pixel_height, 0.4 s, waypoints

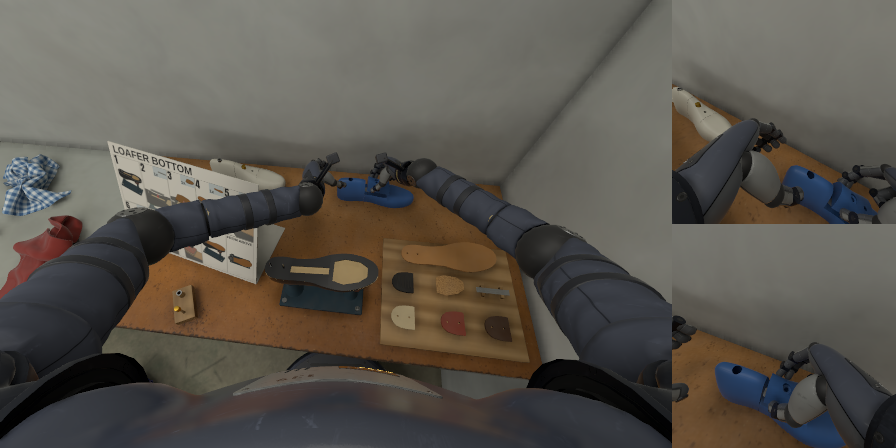R 120 674 554, -44 90 4, 10 0 99, 37, tips 15 18 124, 23 68 126, 7 72 125, -10 43 56, -22 42 51. L -6 619 532, 58 69 44, 60 -1 -80, 70, tips 15 -5 124, 21 -89 125, 4 -89 125, -12 -90 122, -27 -92 108. Base. Camera 745, 0 86 51, 100 0 0

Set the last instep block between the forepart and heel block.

R371182065502499499485t501517497i499491498m500492498r500500500l501500500 L333175127500500500501t500500500m500501500r500499500l500500500 B500500500
